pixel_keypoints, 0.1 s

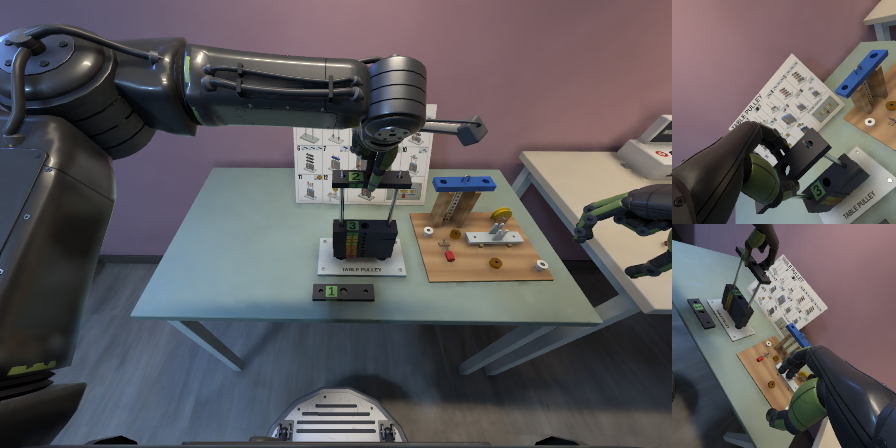R 397 39 363, -1 66 75, -41 -69 60, 52, tips 15 13 124, 24 80 125, 7 81 125, -10 40 66, -21 39 60. L 73 -94 483, -10 59 80, -16 79 -60, 34, tips 15 -20 124, 24 -71 125, 6 -68 126, -10 -43 56, -22 -42 51. Base. Head 0 49. Camera 582, 0 -66 -75

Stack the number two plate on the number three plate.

R858444499797566503748514496t500499500i500500500m500501500r500500499l500500500 L553347511535441518536420500t502470491i499511497m499518492r500500500l500500500 B500500500
